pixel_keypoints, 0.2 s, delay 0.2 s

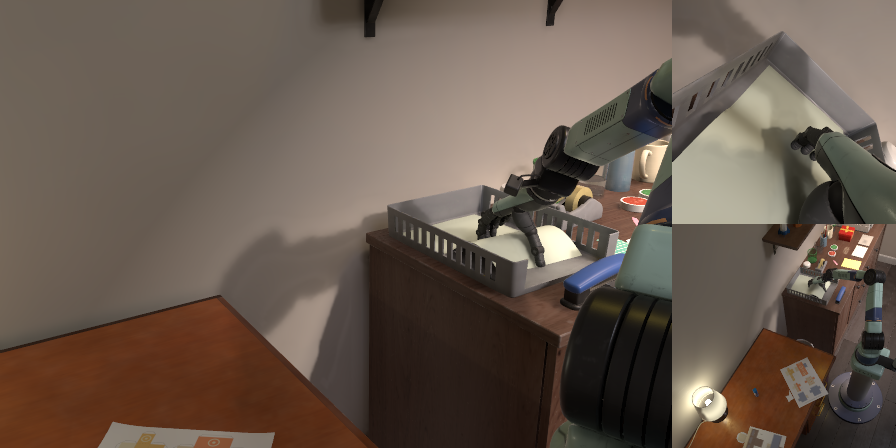R 318 52 1229, 6 93 36, -52 -28 81, 96, tips 13 -23 116, 20 117 115, 4 120 114, -12 120 113, -28 116 93. Camera 1278, -1 -94 -34

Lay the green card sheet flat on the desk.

R675439495690548506645510501t502516507i500493505m500496503r500496503l500496503
